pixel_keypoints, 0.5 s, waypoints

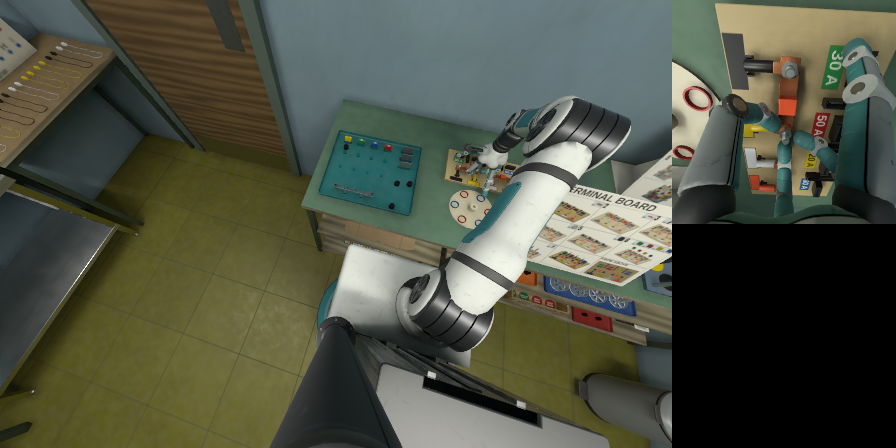R 581 -217 930, 0 37 93, 93 -34 13, 22, tips 0 -18 132, 96 -33 141, 12 15 133, -11 16 132, -103 -33 138. Base. Camera 818, 0 -36 -93

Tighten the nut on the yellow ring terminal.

R657391500635422501641418499t500500500i519496486m499500500r500499500l489496491 B500500500
